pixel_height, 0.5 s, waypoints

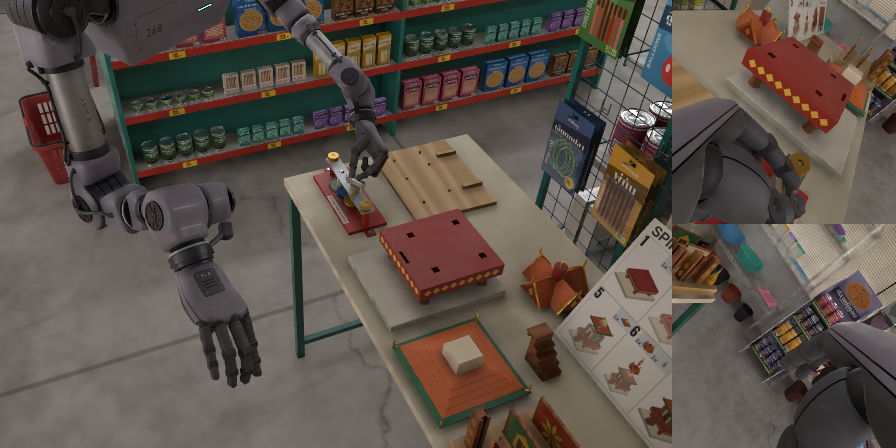R -151 797 595, -2 94 -33, 67 -23 -71, 96, tips 15 -12 123, 26 105 124, 5 106 125, -16 106 122, -40 102 103. L 63 960 1232, -49 49 -73, -87 -25 42, 0, tips 16 -35 124, 21 -53 124, 5 -44 74, -11 -40 66, -27 -38 60. Base. Camera 1065, 1 67 74, 100 -1 0

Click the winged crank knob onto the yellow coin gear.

R225352267500500500500 L355172109503501500518t498507500i502475503m500500500r500500500l500500500 B500500500
